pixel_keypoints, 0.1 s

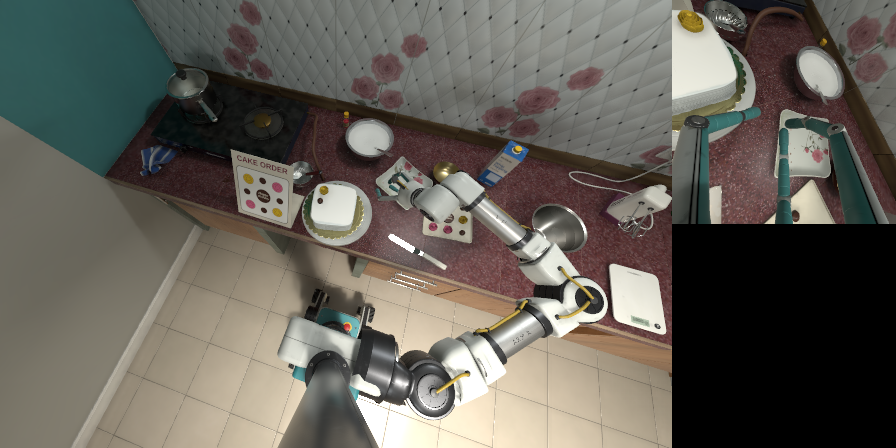R 197 -142 895, -21 -33 92, 91 -42 6, 30, tips 0 -47 199, 7 4 199, -8 4 200. Base. Camera 958, 0 -36 -93

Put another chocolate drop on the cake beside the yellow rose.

R592456522566451519580441520t500500500i500500500m500500500 B500500500
